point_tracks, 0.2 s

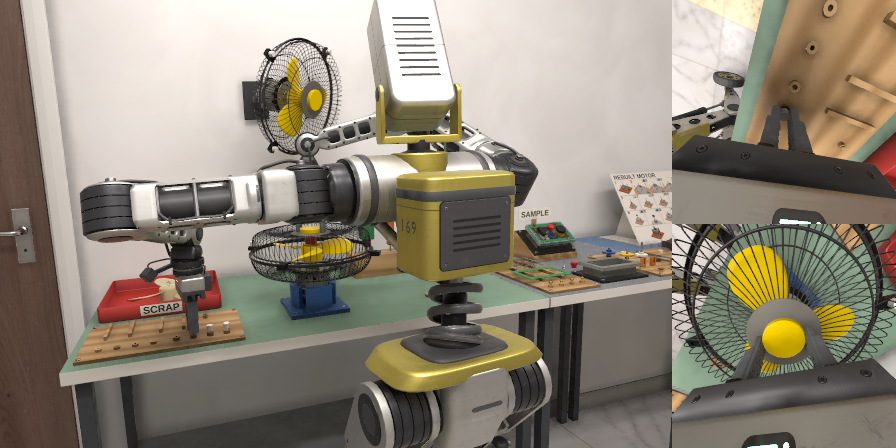R -64 8 1201, 3 99 17, -95 -2 32, 54. L -314 224 1034, 3 99 16, -44 -13 89, 12. Base. Camera 407, -4 -99 -16
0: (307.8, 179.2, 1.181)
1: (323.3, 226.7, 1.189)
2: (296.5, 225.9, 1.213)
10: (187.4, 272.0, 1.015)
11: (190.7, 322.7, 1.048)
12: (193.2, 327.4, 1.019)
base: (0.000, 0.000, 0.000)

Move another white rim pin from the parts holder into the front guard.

0: (307.6, 184.6, 1.183)
1: (321.8, 231.7, 1.192)
2: (298.6, 231.3, 1.213)
10: (186.1, 261.8, 1.012)
11: (190.0, 313.8, 1.040)
12: (191.6, 316.6, 1.022)
